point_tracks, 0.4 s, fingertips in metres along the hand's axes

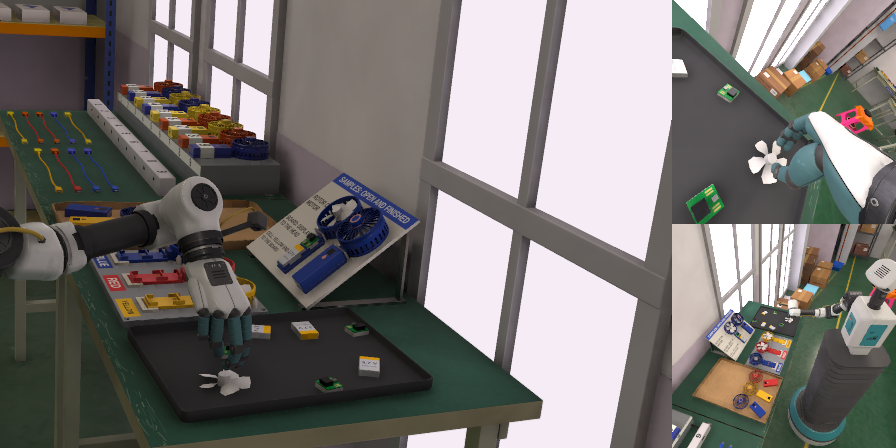R -159 188 1423, -9 96 28, 54 28 -79, 26, tips 15 26 124, 23 67 125, 7 68 125, -10 40 66, -21 40 59. Base. Camera 645, 9 -96 -28
0: (229.8, 275.0, 1.390)
1: (217.9, 347.1, 1.442)
2: (232.2, 359.5, 1.405)
3 thumb: (0.015, 0.026, 0.124)
4 index: (0.023, 0.067, 0.125)
5 middle: (0.007, 0.068, 0.125)
6 ring: (-0.010, 0.040, 0.066)
7 little: (-0.021, 0.040, 0.059)
base: (0.000, 0.000, 0.000)

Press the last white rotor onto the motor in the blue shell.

0: (230.7, 275.1, 1.391)
1: (218.7, 347.1, 1.443)
2: (233.1, 359.5, 1.406)
